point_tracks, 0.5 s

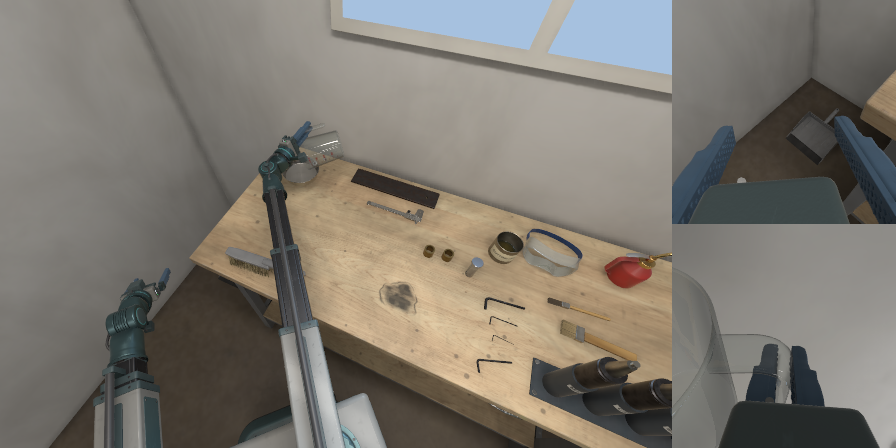R -100 -349 1105, 48 -77 42, -26 -58 -77, 10. L -571 165 953, -30 -29 91, 93 -32 20, 80. Camera 921, -3 -57 -82
0: (289.1, 148.3, 1.054)
1: (308.5, 129.3, 1.116)
2: (305.8, 122.5, 1.093)
10: (140.1, 295.6, 0.844)
11: (167.7, 270.5, 0.963)
12: (134.0, 282.0, 0.943)

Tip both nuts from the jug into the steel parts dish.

0: (283.2, 145.6, 1.067)
1: (303.3, 126.6, 1.125)
2: (300.8, 121.9, 1.111)
10: (140.1, 295.7, 0.844)
11: (167.7, 270.5, 0.963)
12: (134.0, 282.0, 0.943)
